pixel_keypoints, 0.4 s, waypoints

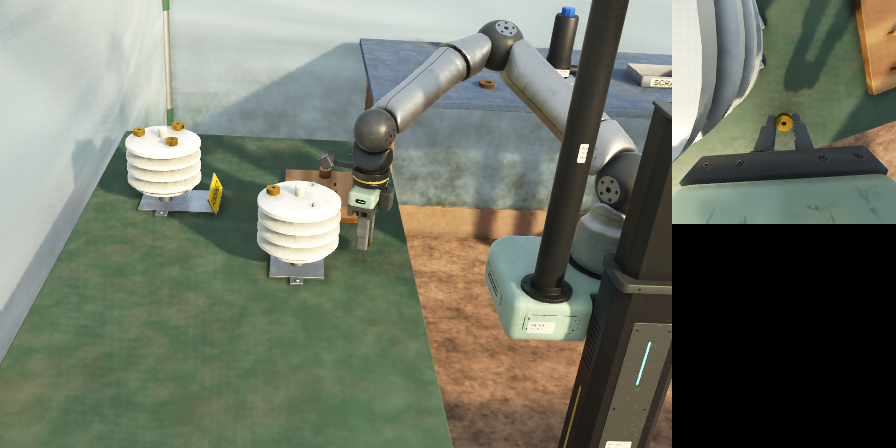R 54 30 1518, -7 88 47, 31 -43 85, 22. Base. Camera 774, 6 -88 -47

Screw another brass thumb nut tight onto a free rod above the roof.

R534376473528468480529461468 B500500500
